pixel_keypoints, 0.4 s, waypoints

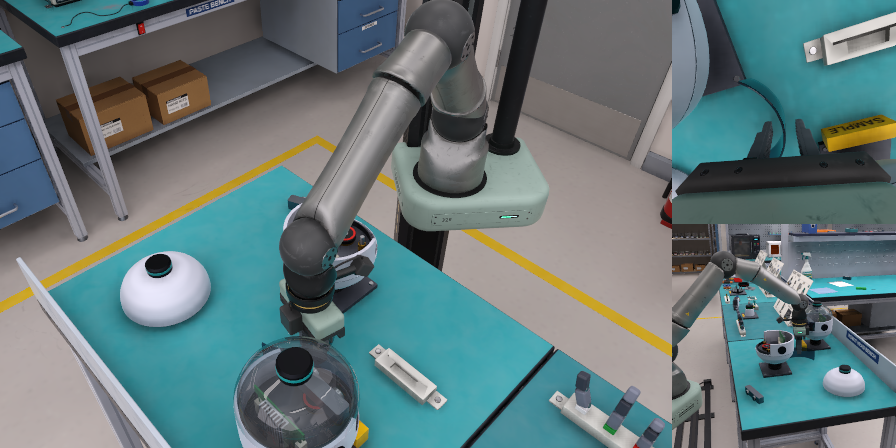R -36 195 921, 0 74 67, 55 56 -62, 32. Base. Camera 799, 0 -74 -67

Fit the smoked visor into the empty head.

R474608501473675490480689511 B500500500
